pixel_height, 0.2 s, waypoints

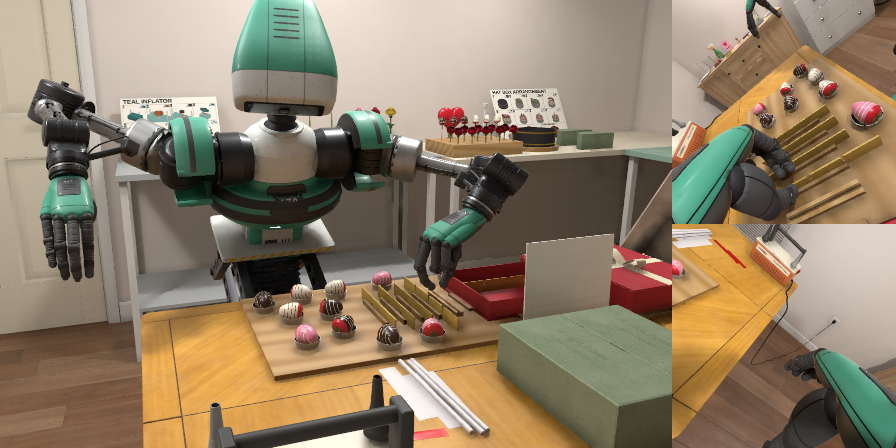R -409 301 930, 0 100 0, 34 0 -94, 96, tips 15 -12 123, 21 106 124, 4 106 125, -13 107 122, -28 104 102. L 175 370 1005, -8 100 -4, 93 9 36, 13, tips 15 -33 124, 23 -61 125, 7 -61 126, -10 -40 66, -21 -39 60. Base. Camera 435, 0 25 97, 100 1 0

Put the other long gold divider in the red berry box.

R085259134 L432295038501507500500t500500500m500500500r500500500l500500500 B500500500
